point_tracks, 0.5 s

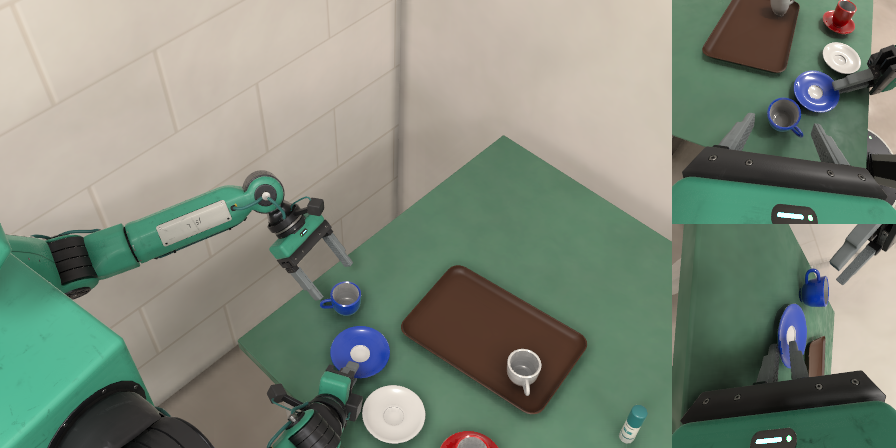R 27 270 1467, 32 -33 89, 12 -91 -39, 16. L -10 100 1533, 59 76 27, -59 64 -50, 84. Camera 1326, -5 -63 -77
0: (328.4, 408.5, 1.360)
1: (348.7, 381.1, 1.474)
2: (351.2, 364.3, 1.460)
10: (291.5, 227.6, 1.501)
11: (313.2, 294.7, 1.508)
12: (346.0, 257.8, 1.559)

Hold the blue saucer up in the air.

0: (328.6, 408.2, 1.361)
1: (348.9, 380.9, 1.475)
2: (351.5, 364.0, 1.461)
10: (299.2, 237.8, 1.508)
11: (320.7, 304.6, 1.515)
12: (353.2, 267.5, 1.567)
